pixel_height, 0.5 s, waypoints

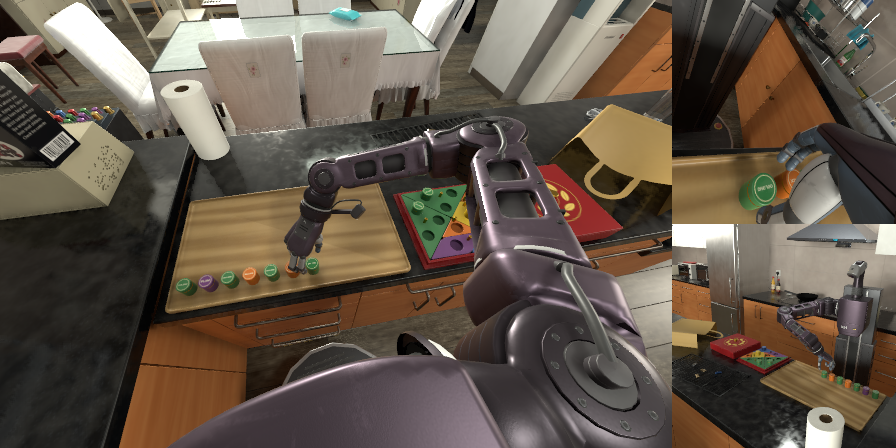R -61 482 232, 0 100 0, -57 0 -82, 47, tips 12 10 105, 20 69 105, 5 69 105, -9 34 55, -18 33 50. Base. Head -19 56. Camera 545, 0 83 56, 100 0 0

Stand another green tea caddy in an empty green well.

R310261050500500500490t500505500i500495500m500495500r500500499l500500500 B500500500
